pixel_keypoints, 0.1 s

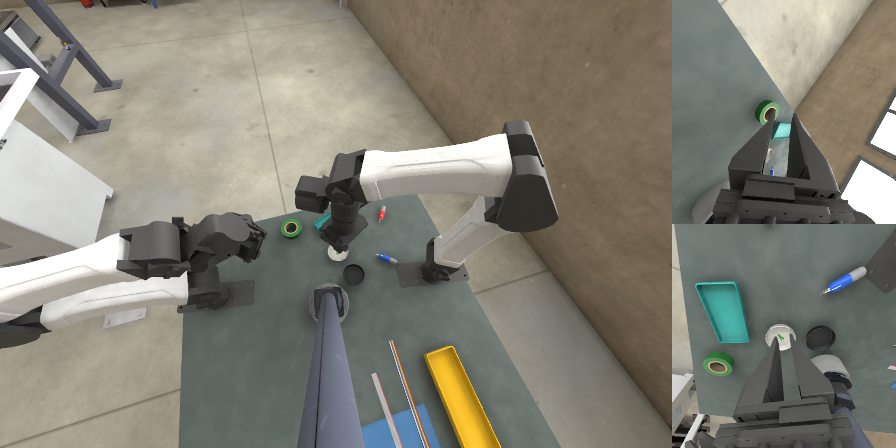R 48 20 599, 0 52 86, 74 58 -35, 16. L -233 -9 578, 27 -25 93, 39 -85 -35, 22. Camera 627, 0 -48 -88

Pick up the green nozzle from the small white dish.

R512485487504518487516527492 L371529496416495478411513488
